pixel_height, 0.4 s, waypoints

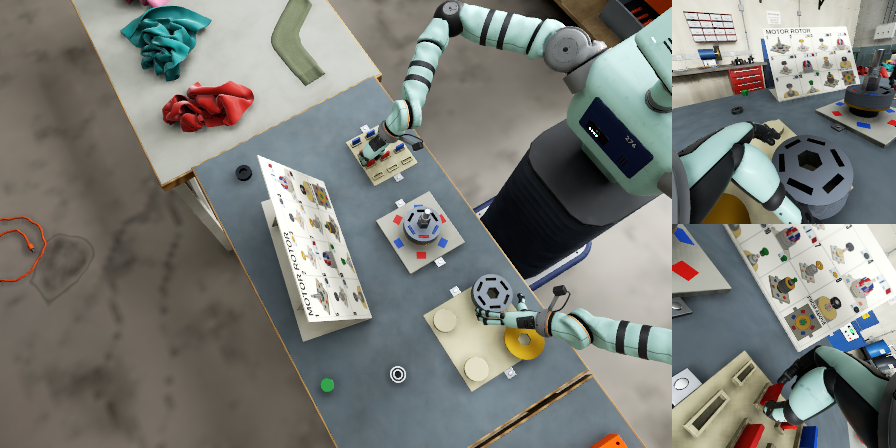R 53 1245 644, -6 99 10, -87 0 -50, 15, tips 13 20 104, 13 57 106, 6 37 62. L 369 1231 223, -22 77 60, 94 0 34, 81, tips 13 19 99, 18 -98 99, 3 -98 100. Base. Camera 1279, -4 94 34, 100 4 0

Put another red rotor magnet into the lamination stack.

R370158048500500500485t500507499i500491498m500500499 L498302048t500500499i500500499m500500500 B500500500
